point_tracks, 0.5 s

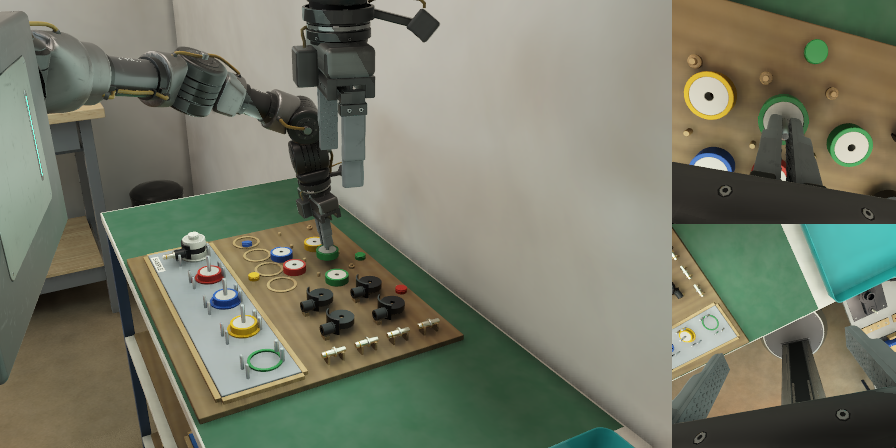R 4 -73 708, 1 91 42, 21 41 -89, 110. L -21 35 1479, 17 86 48, 45 37 -82, 6. Base. Camera 1539, -1 -91 -42
0: (337.5, 37.6, 0.658)
1: (326.8, 136.1, 0.766)
2: (352.9, 175.4, 0.650)
10: (315.5, 190.9, 1.421)
11: (328.0, 241.4, 1.468)
12: (322.8, 236.8, 1.490)
base: (0.000, 0.000, 0.000)

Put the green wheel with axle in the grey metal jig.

0: (336.7, 37.4, 0.657)
1: (326.1, 136.0, 0.766)
2: (352.1, 175.3, 0.650)
10: (299.8, 195.2, 1.320)
11: (313.1, 248.8, 1.369)
12: (308.9, 244.8, 1.386)
